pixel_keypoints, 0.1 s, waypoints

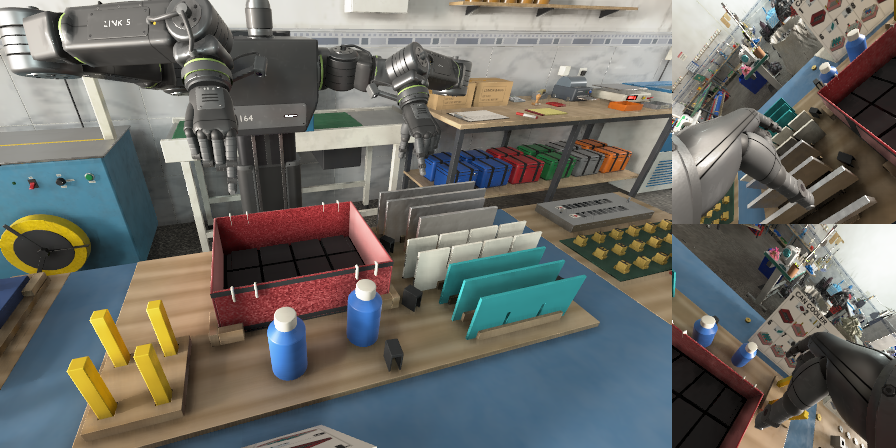R -152 -73 476, -2 85 53, 28 51 -81, 57, tips 13 -8 104, 13 86 104, 5 37 62, -9 34 56, -18 33 50. L 161 -131 698, -2 85 53, -28 -51 81, 61, tips 13 11 103, 13 -89 104, 5 -37 62, -8 -34 56, -18 -33 50. Base. Camera 482, 1 -85 -52

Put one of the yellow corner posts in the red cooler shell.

R368312492384429485385458503t500510501i500490501m500500501r500500500l500501500 L583319500567398496582416504t500500500i500500500m500500501r500500500l500500500 B501500499
